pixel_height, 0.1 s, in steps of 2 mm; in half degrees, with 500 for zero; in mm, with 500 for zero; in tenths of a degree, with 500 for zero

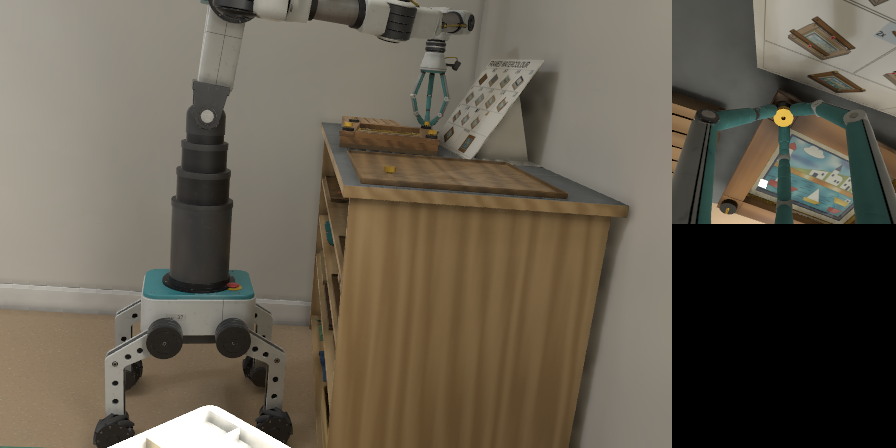R 288 149 2029, 0 100 0, -11 0 -99, 18, tips 0 -16 199, 14 7 199, -13 8 199. Base. Camera 1016, 2 23 97, 100 -8 0

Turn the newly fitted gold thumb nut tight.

R426120434500577500485t500514496i483495495m514489494 B500500500
